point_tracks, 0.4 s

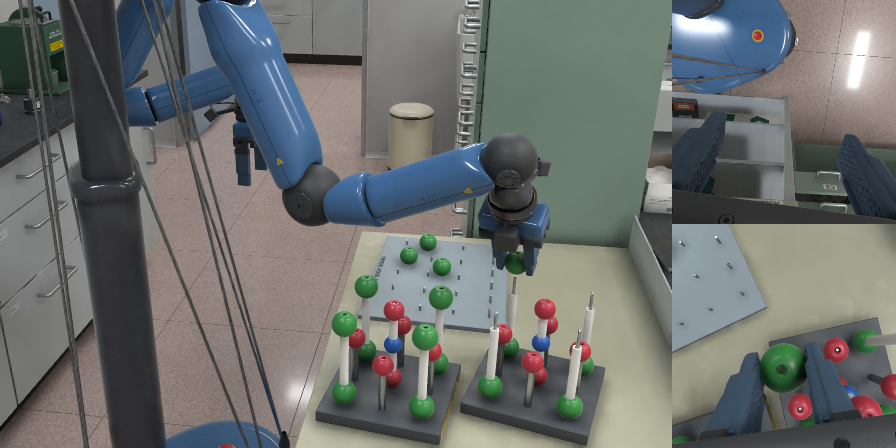R 285 59 1249, 21 66 72, 89 18 -42, 36. L -186 -116 1772, 0 91 40, 27 -39 88, 94. Base. Camera 761, 0 -91 -41
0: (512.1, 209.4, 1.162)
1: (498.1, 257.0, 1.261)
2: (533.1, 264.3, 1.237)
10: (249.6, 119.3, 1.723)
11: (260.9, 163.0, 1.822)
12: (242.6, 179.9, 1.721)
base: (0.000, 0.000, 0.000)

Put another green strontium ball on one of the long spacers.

0: (511.4, 214.7, 1.167)
1: (499.2, 262.0, 1.264)
2: (530.7, 268.6, 1.243)
